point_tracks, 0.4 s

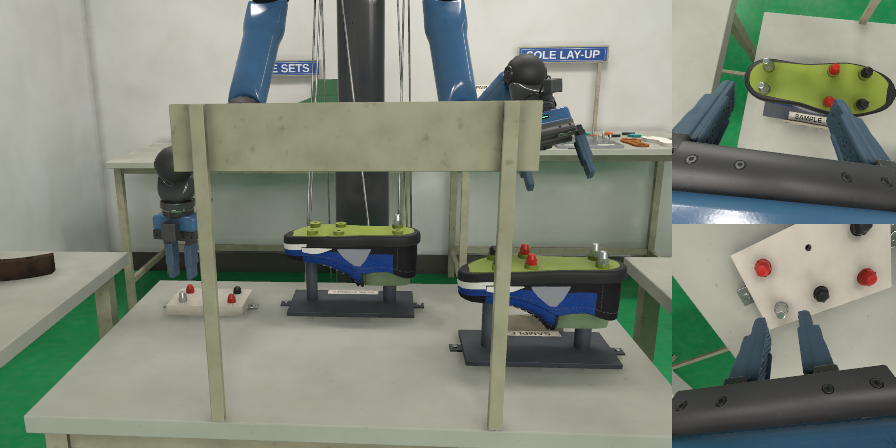R -317 98 1344, 1 97 26, 96 6 -27, 30. L 393 -85 1142, 15 90 -41, -97 21 11, 94. Base. Camera 1304, -2 -97 -26
0: (177.6, 214.2, 1.313)
1: (171.3, 269.3, 1.351)
2: (192.9, 271.2, 1.337)
10: (539.3, 117.9, 1.191)
11: (525.8, 181.6, 1.148)
12: (591.0, 167.6, 1.136)
base: (0.000, 0.000, 0.000)

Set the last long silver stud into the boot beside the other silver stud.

0: (175.7, 221.2, 1.317)
1: (168.4, 276.9, 1.350)
2: (191.8, 277.3, 1.345)
10: (539.6, 117.9, 1.192)
11: (526.1, 181.6, 1.148)
12: (591.3, 167.6, 1.136)
